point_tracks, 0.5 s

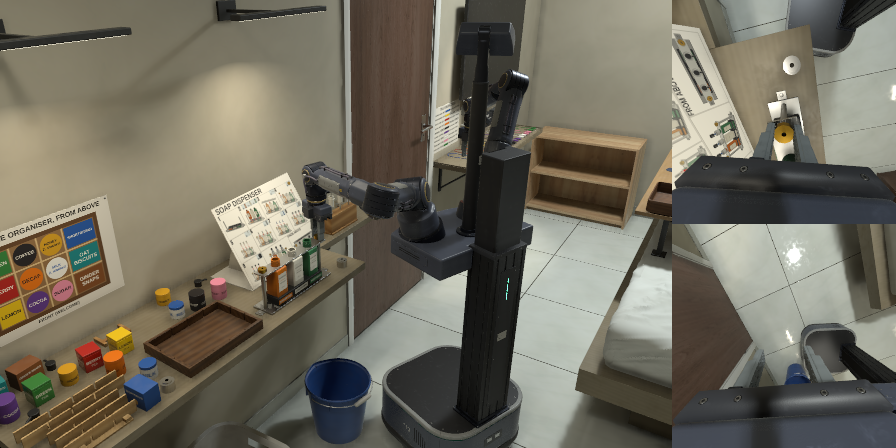R 597 -306 2549, 2 91 41, 59 32 -74, 55. L -62 39 1942, 3 91 41, 61 31 -73, 25. Base. Camera 982, -2 -91 -41
0: (470.6, 128.3, 2.500)
1: (462.1, 152.6, 2.577)
2: (475.0, 156.5, 2.522)
10: (315.5, 201.7, 1.892)
11: (320.8, 236.5, 1.926)
12: (313.1, 232.2, 1.958)
base: (0.000, 0.000, 0.000)

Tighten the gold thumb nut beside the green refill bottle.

0: (470.6, 128.3, 2.500)
1: (462.1, 152.6, 2.577)
2: (475.0, 156.5, 2.521)
10: (315.4, 201.8, 1.892)
11: (321.9, 237.4, 1.919)
12: (311.9, 231.6, 1.964)
